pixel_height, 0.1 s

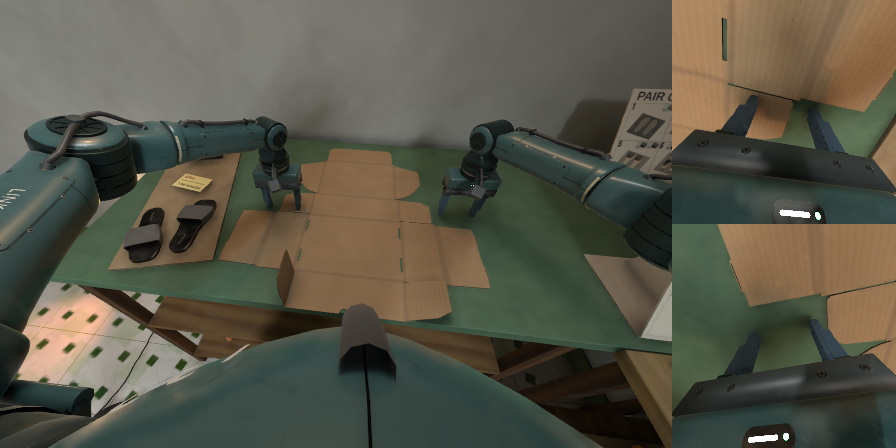R 319 460 460, 3 100 0, -99 3 12, 70. L -145 473 499, -1 100 0, -100 -1 9, 70. Base. Head 5 48. Camera 487, 0 74 67, 100 0 0

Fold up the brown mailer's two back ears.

R451214010500500500500 L284206006500500502501 B500500500
